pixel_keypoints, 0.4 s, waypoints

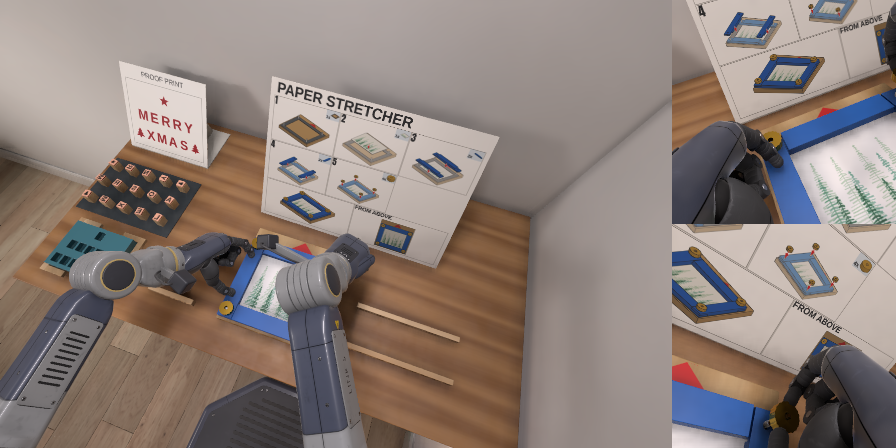R 9 88 647, -4 47 88, 56 -72 41, 11, tips 18 28 107, 17 64 108, 7 45 63, -10 42 56, -22 42 51. L -192 96 646, 37 57 74, -35 82 -45, 46, tips 15 -5 124, 15 -89 124, 7 -43 74, -10 -40 66, -21 -39 59. Base. Camera 1470, 4 -47 -88

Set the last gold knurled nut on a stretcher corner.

R507530520500572520506561513t500503499i501494498m500499500r500499501l500500500 L366526506398593507412553504t497496500i499499500m500500500r500500500l500501500 B500500500
